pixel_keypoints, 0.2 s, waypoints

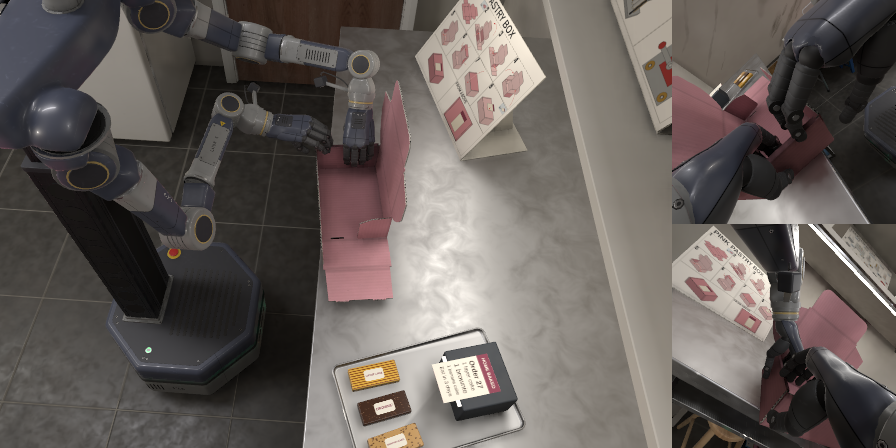R -49 -197 1399, 51 50 70, 86 -23 -46, 50, tips 15 14 124, 21 79 125, 4 79 125, -12 80 121, -27 82 109. L 37 -170 1430, -3 57 82, 8 -82 57, 4, tips 15 -38 123, 21 -58 125, 4 -56 123, -12 -54 121, -27 -54 109. Base. Camera 1130, 2 -55 -83

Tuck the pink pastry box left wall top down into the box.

R453340499469392498489381501i500500500m500494500r500500500l499500500 L516351501514398499514404502t499477490i499515494m501509495r500503499l500500500 B500500500
